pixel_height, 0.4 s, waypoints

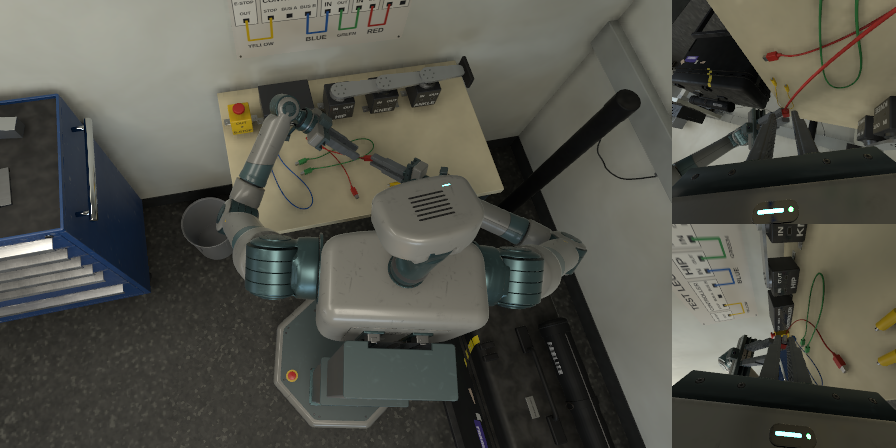R 229 1268 688, -77 26 59, 2 93 -38, 12. L 158 1244 701, 81 56 -19, -5 38 93, 28. Base. Camera 1395, 8 93 35, 100 -8 0

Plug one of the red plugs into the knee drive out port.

R374159128500500500488 L354151149500499500500 B500500500
